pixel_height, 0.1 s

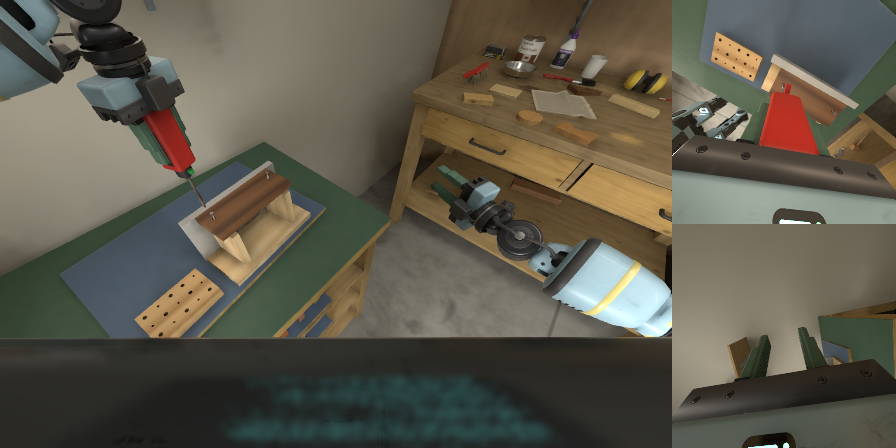R 248 388 466, -49 -1 87, 0 100 1, 40. L -280 245 374, 0 100 0, 34 0 94, 42. Base. Head 0 50. Camera 584, 0 77 64, 100 0 0

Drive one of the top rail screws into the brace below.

R439178196 L170147340500500500490 B500500500
